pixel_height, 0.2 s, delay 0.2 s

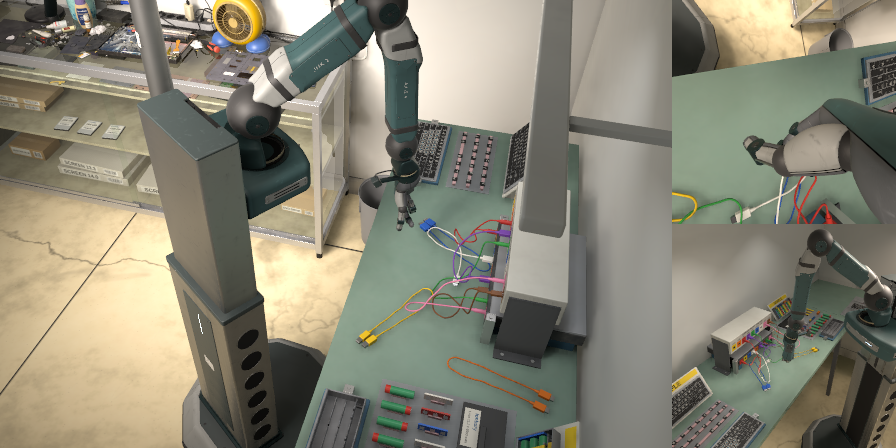R 204 1127 1183, 34 77 -54, -8 59 80, 0, tips 54 45 117, 21 49 121, 5 40 64. Base. Camera 1255, 0 69 72, 100 0 0

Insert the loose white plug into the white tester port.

R410230113518560491500t500500500i500500500m500500500 B500500500
